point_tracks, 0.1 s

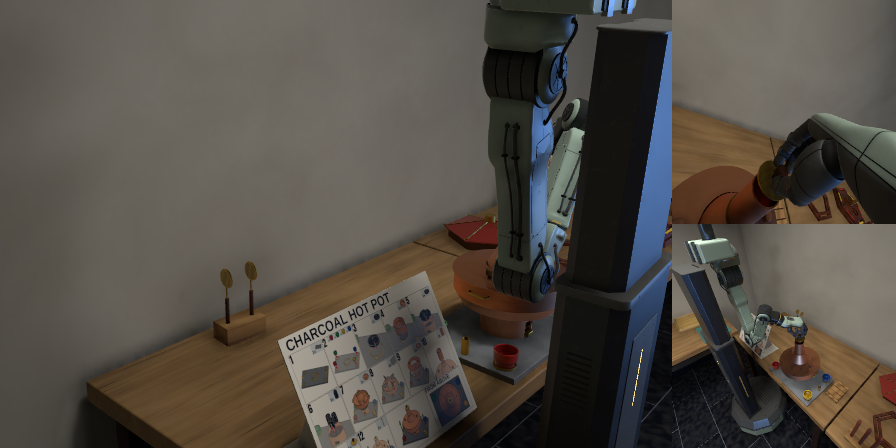R 424 -91 1732, -10 82 56, -30 -56 77, 13, tips 19 39 149, 31 71 150, 8 71 150, -13 52 67. Base. Camera 872, 2 -94 -34
0: (530.9, 137.8, 1.665)
1: (521.9, 187.5, 1.720)
2: (514.8, 180.1, 1.745)
3: (0.019, 0.039, 0.149)
4: (0.031, 0.071, 0.150)
5: (0.008, 0.071, 0.150)
6: (-0.013, 0.052, 0.067)
base: (0.000, 0.000, 0.000)

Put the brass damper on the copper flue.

0: (531.6, 140.1, 1.666)
1: (521.2, 188.2, 1.726)
2: (517.0, 183.6, 1.742)
3: (0.020, 0.052, 0.145)
4: (0.029, 0.065, 0.148)
5: (0.008, 0.065, 0.148)
